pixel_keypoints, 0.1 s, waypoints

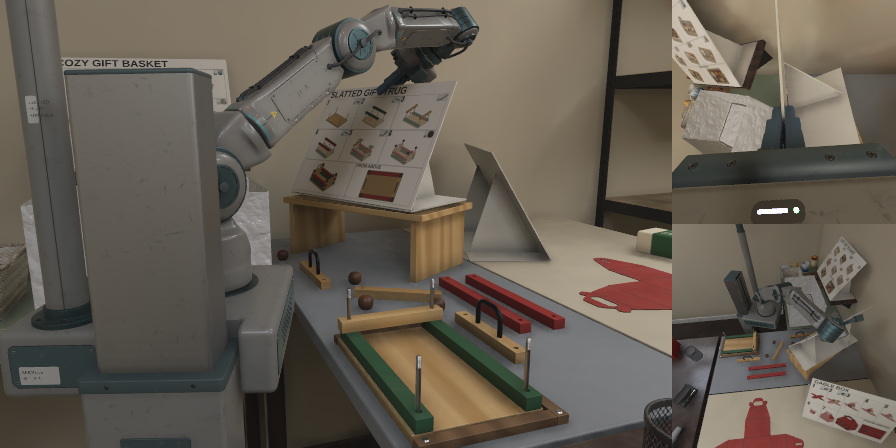R 115 -325 1280, -72 51 47, 67 35 65, 3. Base. Camera 350, -2 -98 -20

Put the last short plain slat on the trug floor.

R585258502543303503548308499 B500500499
